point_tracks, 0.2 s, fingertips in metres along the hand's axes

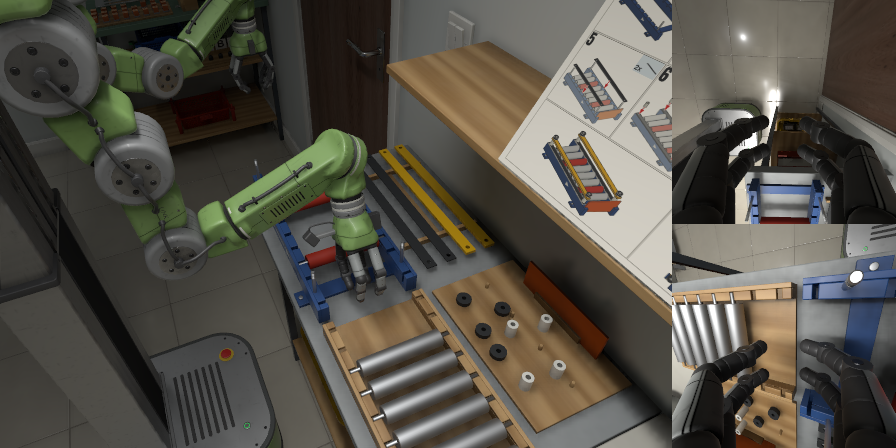R 51 115 916, 18 91 37, -33 -29 90, 36, tips 18 -26 146, 18 26 147, -18 26 147, -18 -26 147. L -225 -387 1354, 5 73 68, 92 -29 26, 33, tips 18 25 147, 18 -25 147, -18 -25 147, -18 25 147. Base. Camera 799, -5 -73 -68
0: (351.5, 226.1, 0.872)
1: (368.4, 290.8, 0.891)
2: (356.9, 278.8, 0.941)
3 thumb: (0.018, -0.026, 0.146)
4 index: (0.018, 0.026, 0.147)
5 middle: (-0.018, 0.026, 0.147)
6 ring: (-0.018, -0.026, 0.147)
10: (246.2, 39.9, 1.273)
11: (262.7, 80.6, 1.361)
12: (244.2, 84.8, 1.348)
13 thumb: (0.018, 0.025, 0.147)
14 index: (0.018, -0.025, 0.147)
15 middle: (-0.018, -0.025, 0.147)
16 ring: (-0.018, 0.025, 0.147)
base: (0.000, 0.000, 0.000)

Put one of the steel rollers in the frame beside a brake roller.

0: (363.9, 247.6, 0.842)
1: (381.5, 314.2, 0.860)
2: (369.0, 300.7, 0.910)
4 index: (0.018, 0.025, 0.147)
5 middle: (-0.018, 0.025, 0.147)
6 ring: (-0.018, -0.026, 0.146)
10: (246.2, 39.9, 1.273)
11: (262.8, 80.6, 1.361)
12: (244.2, 84.8, 1.348)
14 index: (0.018, -0.024, 0.147)
15 middle: (-0.018, -0.024, 0.147)
16 ring: (-0.018, 0.024, 0.147)
